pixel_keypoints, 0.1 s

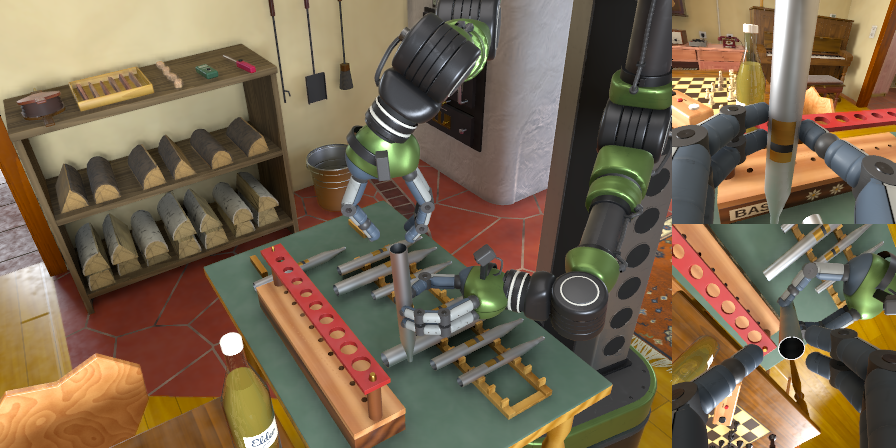R 74 6 778, 15 82 56, 99 -10 -12, 32, tips 0 -25 145, 12 24 147, -12 24 147. L 105 122 849, -98 21 -7, -17 -54 82, 19, tips 0 18 145, 12 -18 147, -12 -18 146. Base. Camera 767, -8 -82 -56

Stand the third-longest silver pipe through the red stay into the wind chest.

R549379489537502491579497488t500500500i500499500m500499500 L646594505566609493571625507t500489496i500509497m500509497 B500500500
